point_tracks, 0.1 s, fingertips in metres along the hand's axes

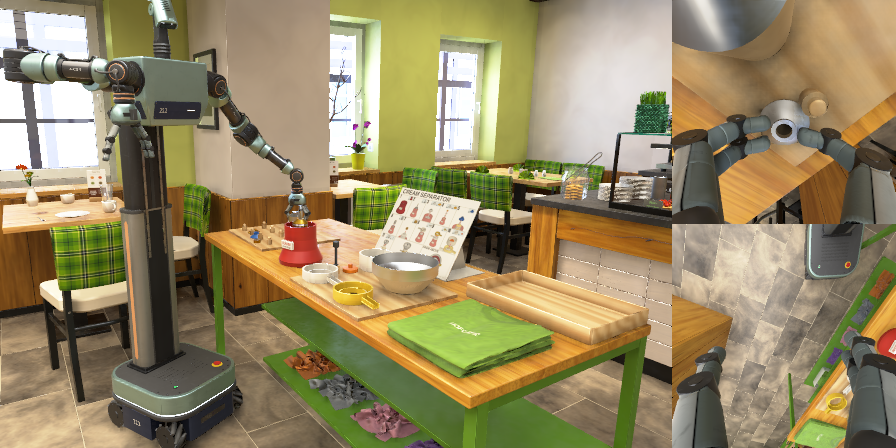R -619 -208 1534, -1 98 21, 53 -18 83, 126, tips 0 -75 146, 12 74 147, -12 74 147. L -194 -11 2595, 0 98 21, -95 -7 32, 26, tips 0 22 129, 12 -21 131, -12 -21 131. Base. Camera 562, 0 -98 -21
0: (124.5, 112.3, 1.508)
1: (105.6, 155.0, 1.473)
2: (148.2, 151.9, 1.594)
3 thumb: (0.000, -0.075, 0.146)
4 index: (0.012, 0.074, 0.147)
5 middle: (-0.012, 0.074, 0.147)
10: (296.1, 197.4, 2.569)
11: (292.3, 220.6, 2.602)
12: (300.7, 221.2, 2.588)
13 thumb: (0.000, 0.022, 0.129)
14 index: (0.012, -0.021, 0.131)
15 middle: (-0.012, -0.021, 0.131)
base: (0.000, 0.000, 0.000)

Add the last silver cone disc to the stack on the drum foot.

0: (124.6, 112.3, 1.508)
1: (105.7, 155.1, 1.473)
2: (148.2, 152.0, 1.594)
10: (296.2, 197.5, 2.570)
11: (293.1, 220.7, 2.602)
12: (300.0, 221.3, 2.590)
13 thumb: (0.000, 0.017, 0.129)
14 index: (0.012, -0.015, 0.130)
15 middle: (-0.012, -0.016, 0.131)
